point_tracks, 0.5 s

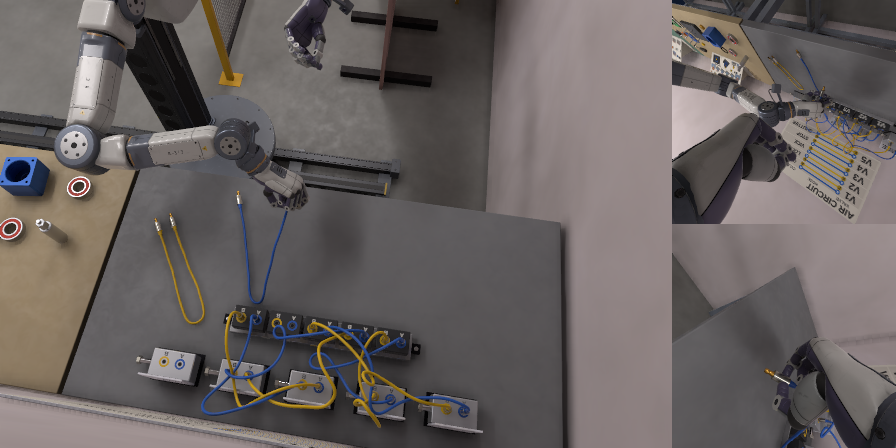R -112 -32 1189, 0 78 63, 100 5 -7, 1, tips 18 35 106, 18 58 108, 6 45 63, -10 43 56, -22 42 51. L -41 -342 1067, 28 87 -40, 82 -43 -37, 0, tips 14 -50 120, 23 -47 124, 4 -50 125, -13 -51 122, -28 -53 109. Base. Camera 1184, -1 -38 -92
0: (284.3, 166.3, 1.114)
1: (283.3, 209.1, 1.190)
2: (292.1, 209.6, 1.188)
3: (0.018, 0.035, 0.106)
4: (0.018, 0.058, 0.108)
5: (0.006, 0.045, 0.063)
6: (-0.010, 0.043, 0.056)
7: (-0.022, 0.042, 0.051)
10: (301.5, 21.6, 1.115)
11: (319.5, 59.1, 1.063)
12: (311.9, 64.3, 1.071)
13: (0.014, -0.050, 0.120)
14: (0.023, -0.047, 0.124)
15: (0.004, -0.050, 0.125)
16: (-0.013, -0.051, 0.122)
17: (-0.028, -0.053, 0.109)
base: (0.000, 0.000, 0.000)

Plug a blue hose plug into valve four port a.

0: (301.8, 170.0, 1.123)
1: (297.8, 221.3, 1.158)
2: (306.4, 221.6, 1.157)
3: (0.020, 0.047, 0.100)
4: (0.020, 0.047, 0.101)
5: (0.006, 0.044, 0.063)
6: (-0.010, 0.043, 0.055)
7: (-0.021, 0.042, 0.051)
10: (301.5, 21.5, 1.115)
11: (319.6, 58.9, 1.063)
12: (311.8, 64.3, 1.071)
13: (0.018, -0.067, 0.112)
14: (0.020, -0.036, 0.118)
15: (0.005, -0.043, 0.121)
16: (-0.013, -0.052, 0.122)
17: (-0.027, -0.053, 0.109)
